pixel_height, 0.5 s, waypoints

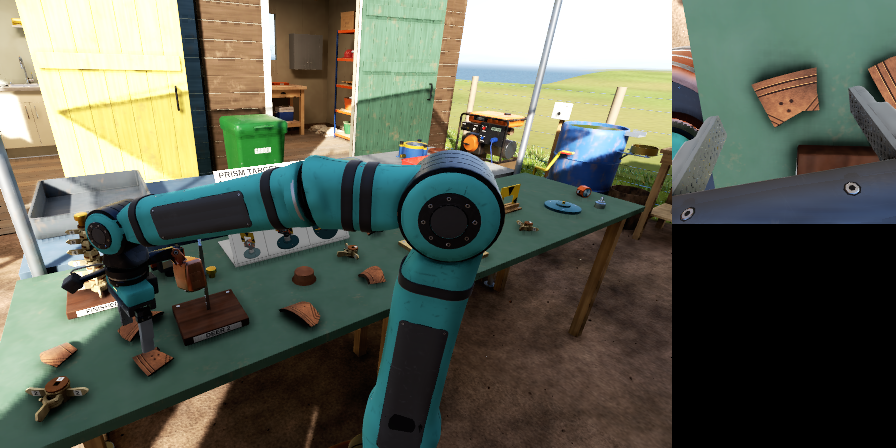R -377 506 574, -4 100 -5, -72 0 69, 97. Base. Camera 599, 1 41 91, 100 -3 0

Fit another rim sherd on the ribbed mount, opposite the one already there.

R152341051500499501500 B500500500
